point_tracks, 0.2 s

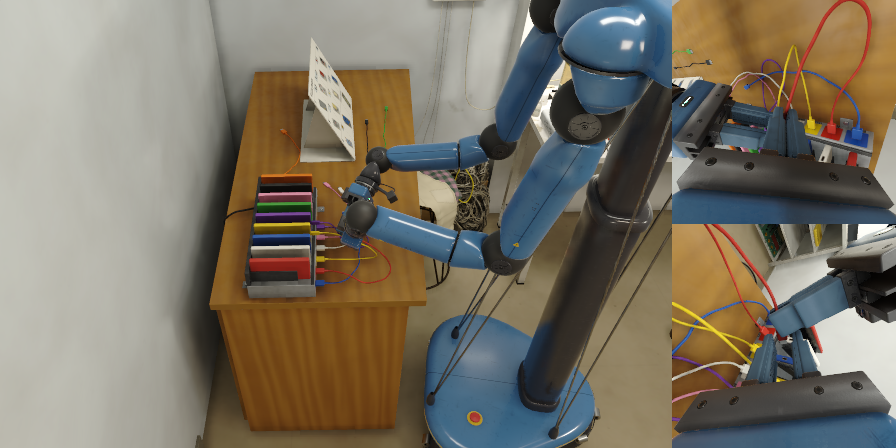R 22 18 1500, -44 88 -20, -25 -33 -91, 23. L 44 33 1481, -7 22 97, -38 90 -23, 6. Base. Camera 1915, -1 -73 -68
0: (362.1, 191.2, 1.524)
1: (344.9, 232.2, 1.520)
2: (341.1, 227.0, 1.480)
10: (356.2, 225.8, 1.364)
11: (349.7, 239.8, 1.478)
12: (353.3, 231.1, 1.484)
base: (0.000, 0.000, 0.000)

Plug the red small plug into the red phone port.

0: (362.9, 189.9, 1.525)
1: (345.6, 230.9, 1.521)
2: (341.9, 225.7, 1.481)
10: (356.3, 225.8, 1.365)
11: (350.1, 238.9, 1.479)
12: (352.9, 232.1, 1.484)
